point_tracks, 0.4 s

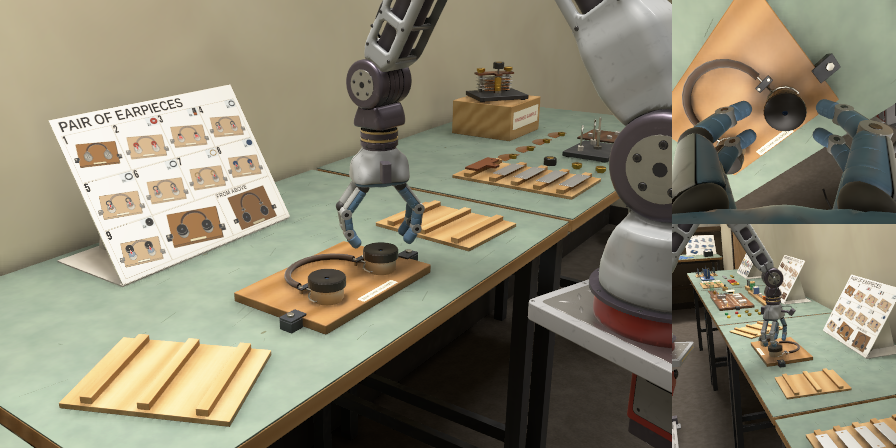R 72 18 1240, 3 94 34, 98 -8 15, 70, tips 19 -43 145, 18 43 144, -18 43 144, -18 -43 144. Camera 1336, -2 -94 -34
0: (378.4, 163.3, 1.199)
1: (351.9, 236.2, 1.233)
2: (405.4, 231.6, 1.247)
3: (0.019, -0.043, 0.145)
4: (0.018, 0.043, 0.144)
5: (-0.018, 0.043, 0.144)
6: (-0.018, -0.043, 0.144)

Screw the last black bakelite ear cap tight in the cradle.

0: (370.7, 110.3, 1.155)
1: (340.2, 187.5, 1.188)
2: (401.9, 182.9, 1.204)
3: (0.019, -0.048, 0.146)
4: (0.018, 0.048, 0.147)
5: (-0.018, 0.048, 0.147)
6: (-0.018, -0.048, 0.146)
